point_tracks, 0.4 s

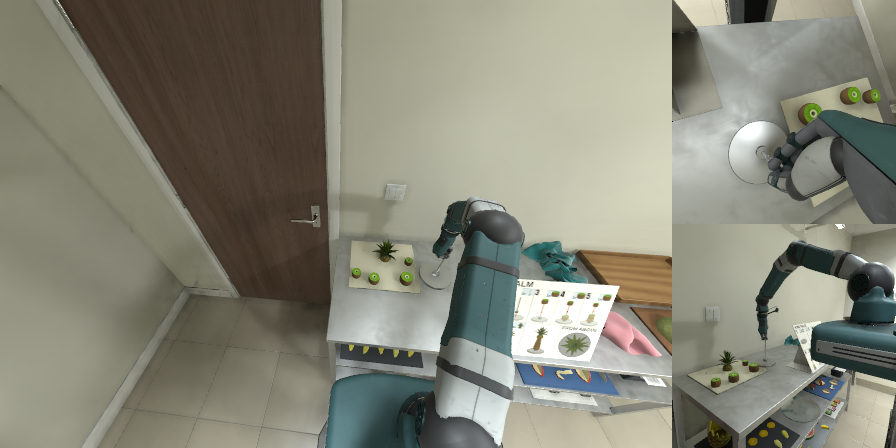R 464 125 938, 55 39 74, -73 66 19, 0, tips 15 38 123, 23 51 125, 6 47 123. Base. Camera 919, 0 -71 -70
0: (439.9, 243.5, 0.849)
1: (447.8, 251.3, 0.936)
2: (443.8, 254.3, 0.940)
3: (0.015, 0.038, 0.123)
4: (0.023, 0.051, 0.125)
5: (0.006, 0.047, 0.123)
base: (0.000, 0.000, 0.000)

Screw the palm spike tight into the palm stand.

0: (434.1, 231.8, 0.893)
1: (447.5, 252.5, 0.932)
2: (442.5, 253.0, 0.945)
3: (0.017, 0.055, 0.117)
4: (0.022, 0.045, 0.121)
5: (0.006, 0.042, 0.121)
